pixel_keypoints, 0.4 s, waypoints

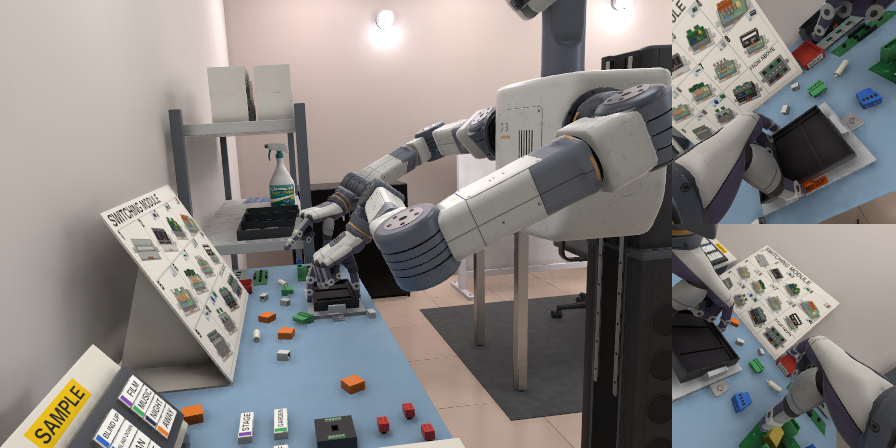R -69 66 1191, -29 95 -9, -75 -28 -60, 72, tips 15 -12 123, 16 105 124, 6 44 74, -10 40 66, -21 39 60. L -6 147 1039, 4 98 20, 99 -7 11, 58, tips 15 3 124, 15 -95 125, 6 -45 63, -10 -43 56, -22 -42 51. Base. Camera 351, -6 -98 -18

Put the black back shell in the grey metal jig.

R485469500484546498456533502t500505502i500495502m500500500r500500500l500500499 L492518500510599499482604500t500480501i500519501m500500500r500500500l501501500 B499500500
